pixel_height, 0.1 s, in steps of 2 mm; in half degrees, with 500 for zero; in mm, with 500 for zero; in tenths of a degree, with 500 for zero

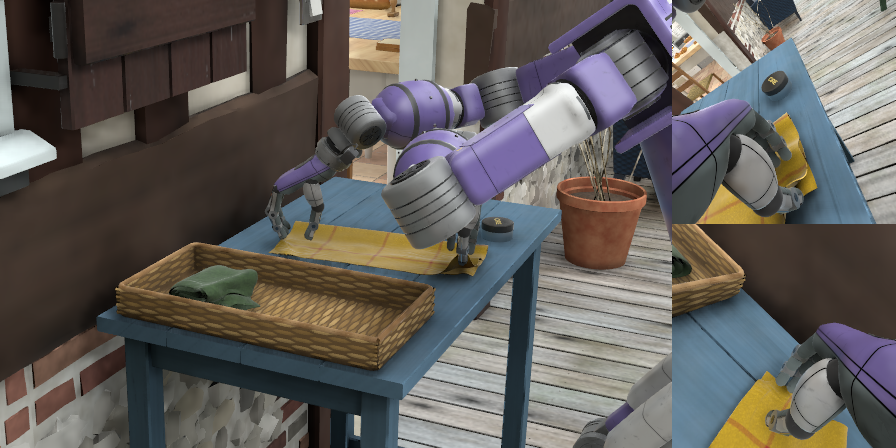R -59 633 1817, 0 100 0, -98 0 19, 29, tips 15 25 124, 21 69 125, 4 69 125, -13 70 121. L 222 632 1727, 0 100 0, -25 0 -97, 33, tips 15 -23 124, 21 -71 125, 4 -71 125, -13 -72 122. Base. Camera 1450, 0 32 95, 100 -1 0

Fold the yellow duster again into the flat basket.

R311216420500491500527t500484500i500515500m500515500r500514500 L457239418500490500526t500514500i500487500m500487500r500489500
